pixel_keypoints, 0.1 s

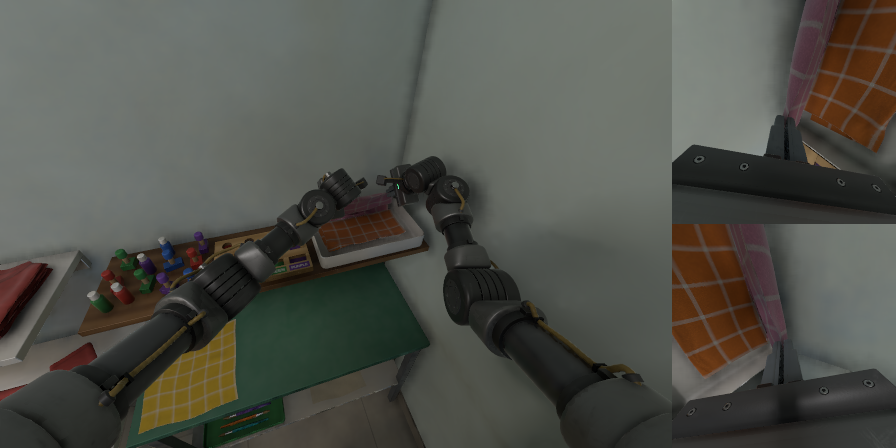R 177 -102 834, -20 9 97, -21 -98 5, 2. L -34 -59 785, -21 9 97, 21 98 -4, 3. Base. Head 0 41. Camera 1643, 0 -75 -66

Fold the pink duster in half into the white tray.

R572444499555466498553451499 L497465498491485497488469498 B500500500
